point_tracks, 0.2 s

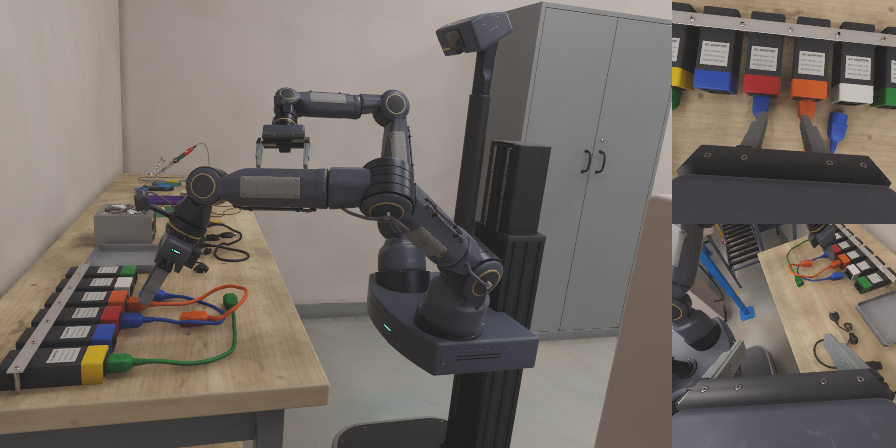R -140 -156 1310, 1 83 -55, -100 0 0, 110. L -340 123 913, -52 85 7, -26 -24 94, 45. Camera 411, 7 -97 -23
0: (283.5, 129.1, 1.377)
1: (306.2, 162.8, 1.311)
2: (256.0, 163.0, 1.310)
10: (180.1, 234.8, 0.904)
11: (148.6, 284.8, 0.944)
12: (145.4, 298.0, 0.883)

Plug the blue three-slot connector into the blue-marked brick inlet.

0: (283.4, 129.2, 1.376)
1: (306.1, 162.9, 1.310)
2: (255.9, 163.0, 1.309)
10: (173.7, 246.6, 0.873)
11: (141.9, 298.0, 0.913)
12: (138.1, 312.6, 0.852)
